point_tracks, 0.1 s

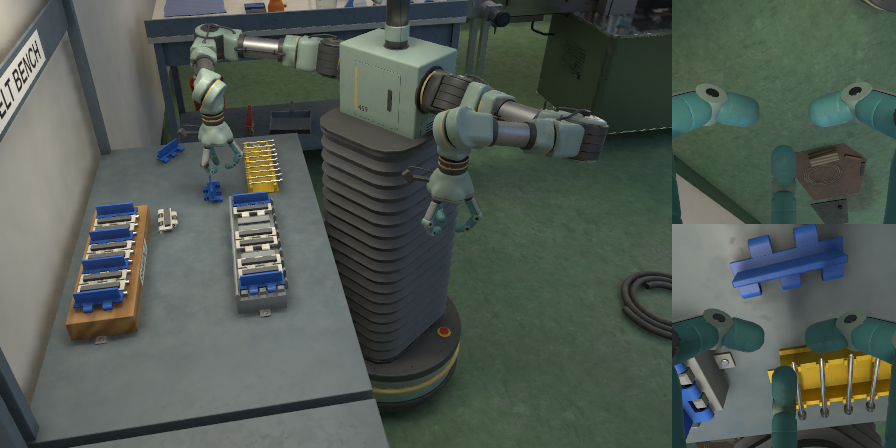R -333 -160 1694, 0 80 60, 47 -53 70, 30, tips 0 -23 133, 20 12 132, -20 12 133. L 236 10 1274, 1 82 58, -19 -56 80, 36, tips 0 26 132, 23 -13 132, -22 -13 132. Base. Camera 942, -1 -81 -58
0: (213.9, 130.0, 1.622)
1: (213.6, 171.4, 1.676)
2: (224.3, 163.3, 1.712)
3: (0.000, -0.023, 0.133)
4: (0.020, 0.012, 0.132)
5: (-0.020, 0.012, 0.133)
10: (450.0, 180.0, 1.205)
11: (440.0, 220.6, 1.297)
12: (448.8, 235.4, 1.252)
13: (0.000, 0.026, 0.132)
14: (0.023, -0.013, 0.132)
15: (-0.022, -0.013, 0.132)
base: (0.000, 0.000, 0.000)

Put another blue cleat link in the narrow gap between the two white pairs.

0: (198.8, 122.4, 1.677)
1: (197.0, 161.7, 1.737)
2: (212.0, 156.1, 1.762)
10: (450.0, 180.1, 1.205)
11: (440.1, 220.7, 1.297)
12: (448.8, 235.4, 1.252)
13: (0.000, 0.027, 0.132)
15: (-0.022, -0.013, 0.133)
